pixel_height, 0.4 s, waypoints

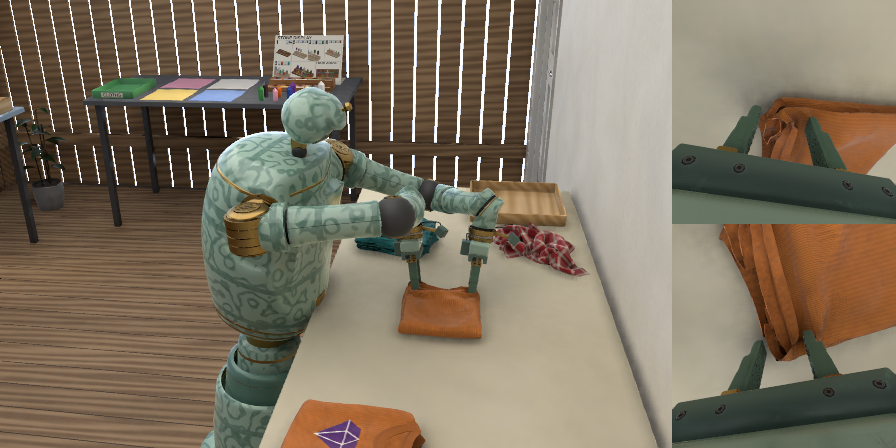R 187 883 1639, 10 97 -23, -19 -21 -96, 46. L 332 883 1619, -14 97 -18, -20 -21 -96, 55. Base. Camera 919, -1 40 92, 100 3 0

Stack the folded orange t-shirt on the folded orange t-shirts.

R415282036499499500510 L472284036501500500506 B500500500
